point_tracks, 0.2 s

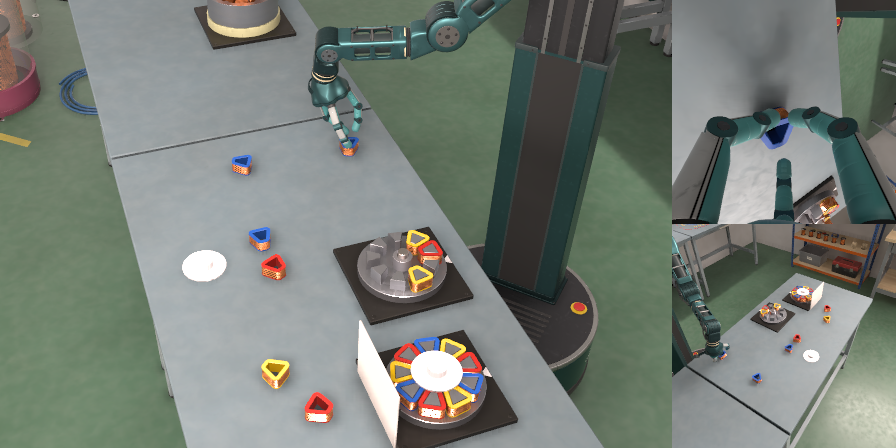R 32 -231 2167, 43 76 49, 73 3 -68, 44, tips 0 -14 153, 12 7 153, -55 32 153. Base. Camera 1296, 0 -75 -66
0: (327.0, 87.4, 2.108)
1: (338.6, 129.0, 2.189)
2: (358.0, 127.8, 2.145)
3: (0.000, -0.014, 0.153)
4: (0.012, 0.007, 0.153)
5: (-0.055, 0.032, 0.153)
base: (0.000, 0.000, 0.000)

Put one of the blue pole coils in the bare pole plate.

0: (326.9, 93.3, 2.118)
1: (338.2, 134.5, 2.199)
2: (357.7, 133.5, 2.155)
5: (-0.055, 0.031, 0.152)
